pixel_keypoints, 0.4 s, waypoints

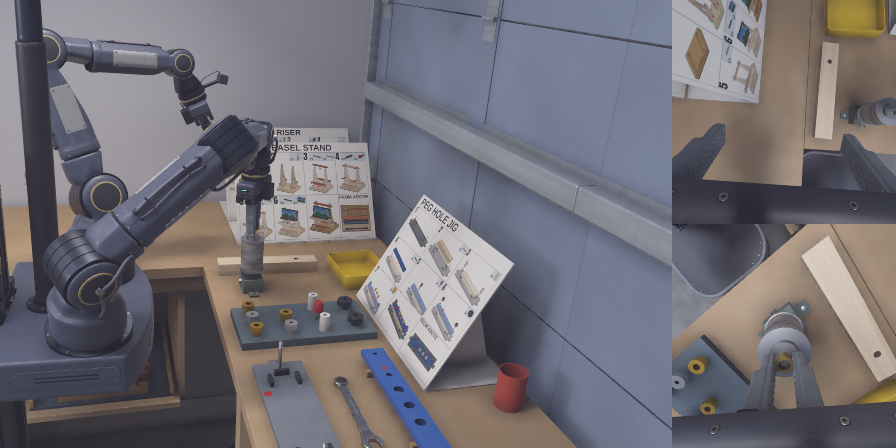R -200 6 1646, -7 94 34, 27 -31 91, 16. L -313 -208 1773, 34 84 43, 28 34 -90, 110. Base. Camera 747, 7 -94 -34

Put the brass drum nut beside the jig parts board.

R435422486432496491434493482 L360316500 B500500500
